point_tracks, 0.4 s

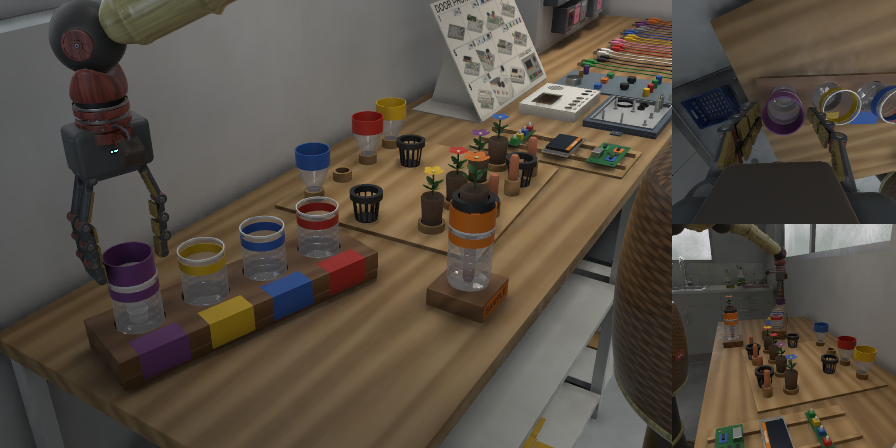R -266 38 933, 3 89 46, 78 -31 54, 76. Base. Camera 614, -3 -88 -47
0: (111.5, 166.5, 0.877)
1: (91.0, 265.6, 0.907)
2: (161.7, 240.8, 0.959)
base: (0.000, 0.000, 0.000)

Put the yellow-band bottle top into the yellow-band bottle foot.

0: (114.9, 137.9, 0.872)
1: (91.8, 239.2, 0.900)
2: (167.1, 214.4, 0.955)
